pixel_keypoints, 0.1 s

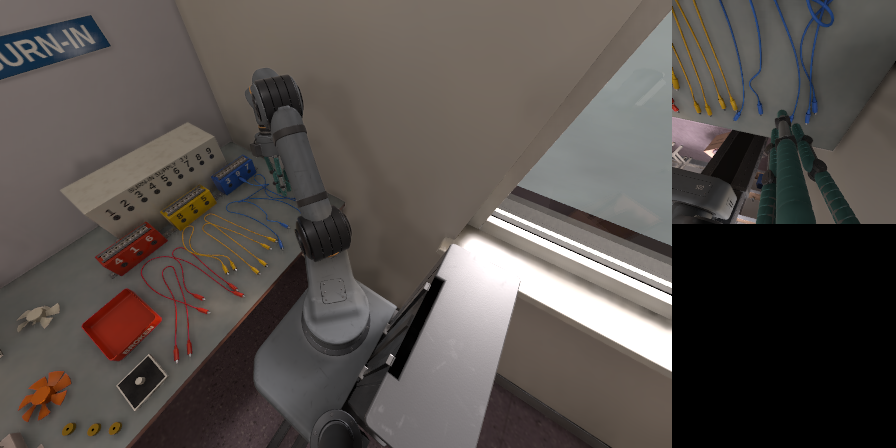R -187 -123 848, 8 81 58, -23 -55 80, 24. Base. Camera 725, 0 -58 -82

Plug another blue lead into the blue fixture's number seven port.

R440399524452450510449445511
